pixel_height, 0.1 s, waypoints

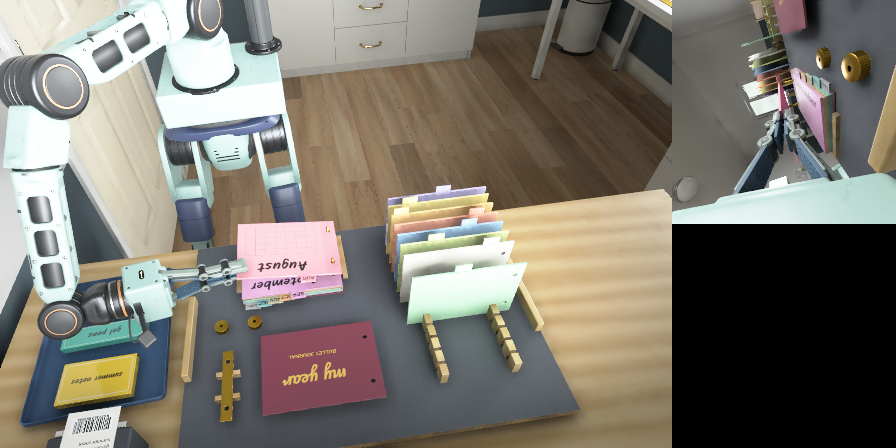R -210 648 517, 92 11 37, -12 99 -1, 3. Base. Camera 745, -3 72 69, 100 5 0

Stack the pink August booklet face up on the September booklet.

R236270094500500500497 B500500500
